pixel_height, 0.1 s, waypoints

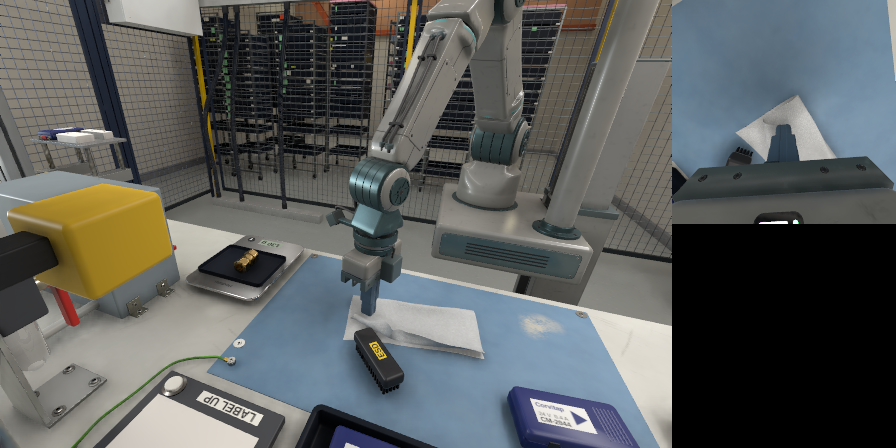R 66 359 430, 0 100 0, 62 1 78, 0. Camera 379, 1 42 91, 100 -2 0

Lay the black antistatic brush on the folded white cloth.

R359314020501498499500
